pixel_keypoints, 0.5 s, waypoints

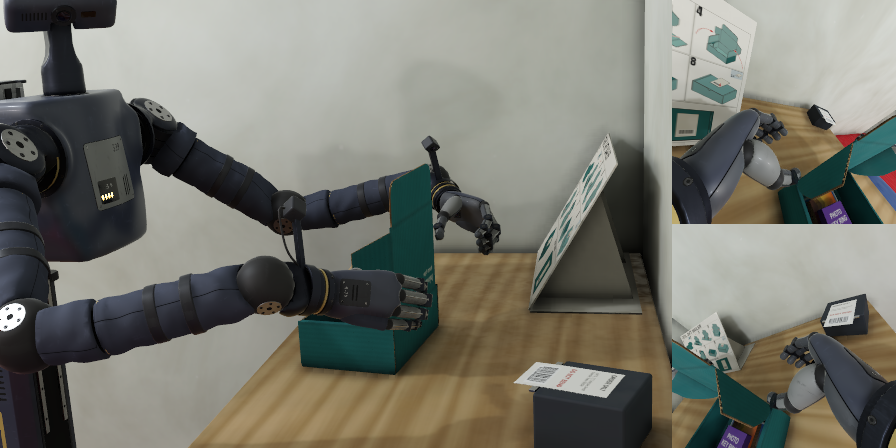R 83 95 1251, 37 16 91, 92 2 -38, 56, tips 15 11 124, 21 82 125, 4 83 126, -13 83 122, -27 85 109. L 218 19 1572, -33 57 -75, -92 -3 39, 56, tips 15 -11 124, 21 -82 125, 4 -82 125, -13 -83 121, -28 -85 109. Base. Camera 510, -6 -98 -21

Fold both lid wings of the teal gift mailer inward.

R526585505529595505583600504t500500500i500500500m500500500r500500500l500500500 L634459498598513498639515498t500500500i500500500m500500500r500500500l500500501 B500500500
